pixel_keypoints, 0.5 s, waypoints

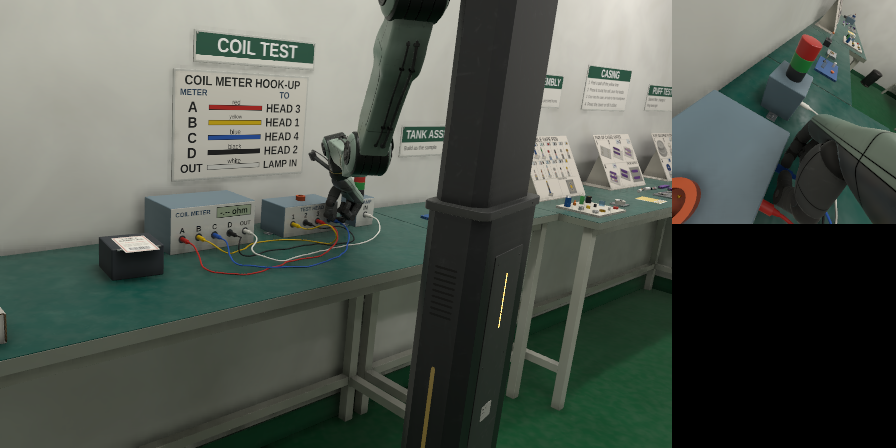R -5 -3 1931, -36 92 17, 72 15 68, 0, tips 21 43 128, 25 66 131, 8 54 76, -13 52 68. Base. Camera 510, 8 -97 -25

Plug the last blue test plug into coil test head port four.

R511445501t504516491i503485490m500499501r500500500 B500500500
